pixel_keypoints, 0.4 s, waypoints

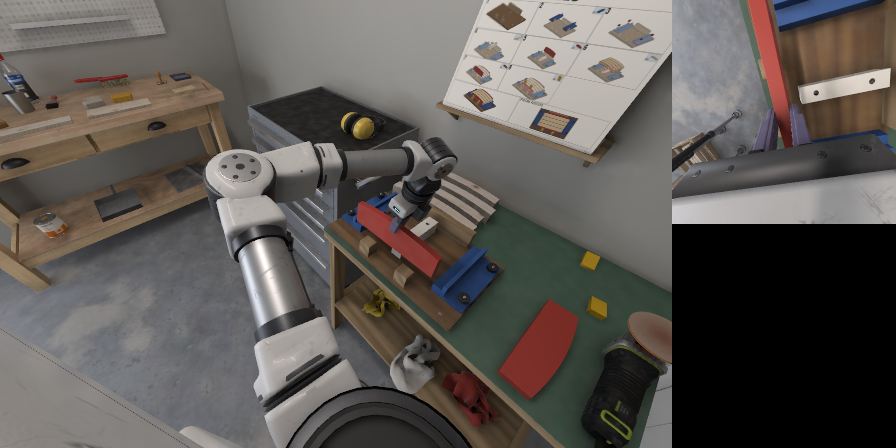R 162 5 691, -14 59 80, 77 -45 46, 18. Base. Head 22 45. Camera 663, 0 -71 -71

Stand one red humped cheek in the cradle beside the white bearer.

R618412602595462595599458583 B500500500 E500500
